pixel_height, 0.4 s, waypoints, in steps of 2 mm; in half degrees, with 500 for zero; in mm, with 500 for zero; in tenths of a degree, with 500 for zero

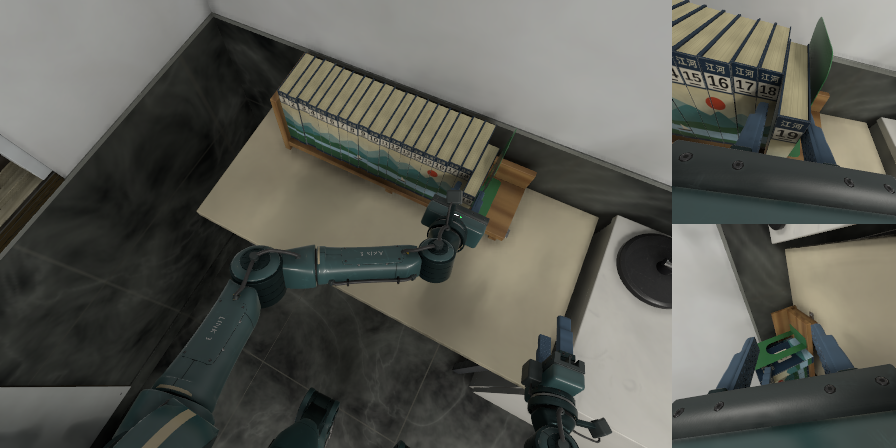R 346 761 86, 35 36 86, -14 93 -34, 62. L 223 741 364, 46 39 80, 87 0 -50, 37. Base. Camera 1695, -6 92 38, 100 7 0

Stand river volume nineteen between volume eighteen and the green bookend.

R553332467 L463200478500499500501 B500500500
